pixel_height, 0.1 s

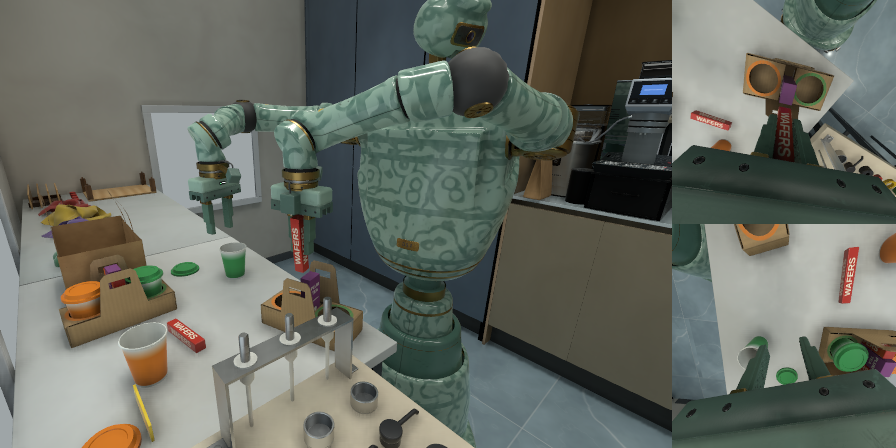R -275 264 769, 0 100 1, -50 1 -87, 43. L -64 255 621, 0 100 -1, 87 0 -49, 20. Base. Camera 456, 0 32 95, 100 -1 0

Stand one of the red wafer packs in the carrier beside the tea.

R219225192 L302246198492500503499 B500500500
